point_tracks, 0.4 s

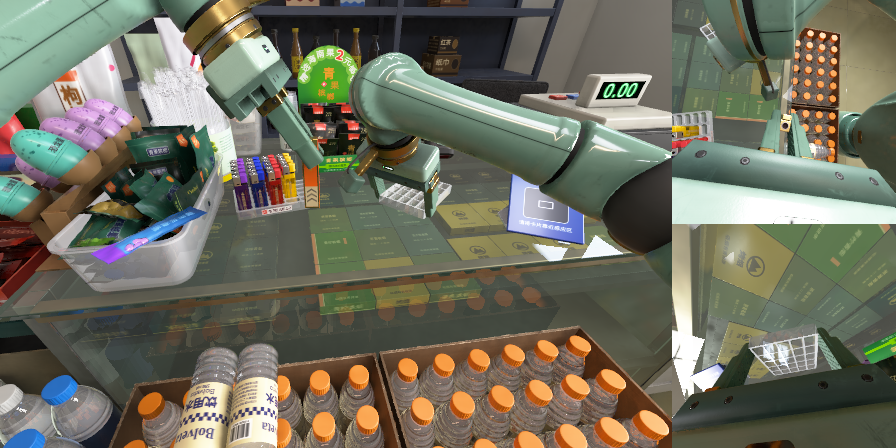R 118 -42 513, 29 53 80, -78 -35 52, 86. L -29 -82 339, 55 69 48, 3 56 -83, 11. Camera 292, 0 -83 -55
0: (394.1, 148.0, 0.417)
1: (432.1, 208.7, 0.485)
2: (377.1, 189.6, 0.540)
10: (236.1, 50.3, 0.282)
11: (309.3, 156.5, 0.326)
12: (310.5, 146.9, 0.352)

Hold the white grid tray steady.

0: (399.7, 151.9, 0.397)
1: (427.2, 206.9, 0.485)
2: (370.7, 196.1, 0.514)
10: (236.4, 50.1, 0.282)
11: (309.7, 154.7, 0.331)
12: (310.4, 148.4, 0.348)
